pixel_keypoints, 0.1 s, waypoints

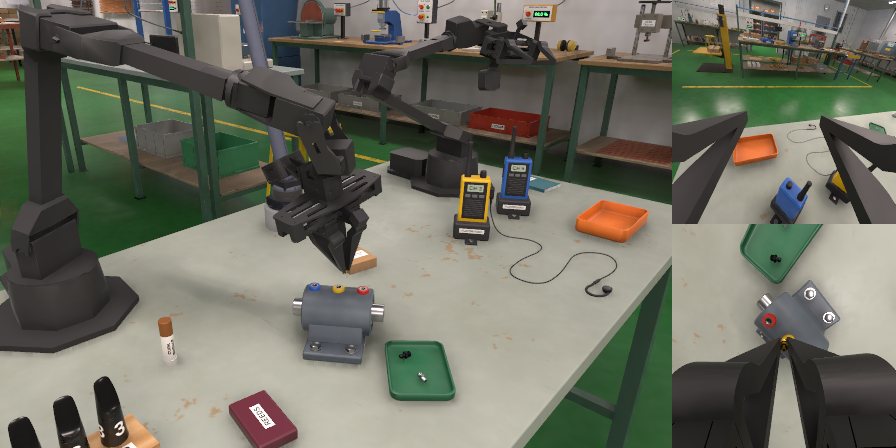R 8 51 717, 15 85 50, -72 44 -53, 6. L 428 -342 1132, 43 57 -70, -88 11 -46, 66. Camera 1250, 0 -92 -39

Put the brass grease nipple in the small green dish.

R498448482523557486511568495 L664229500686256500715258500
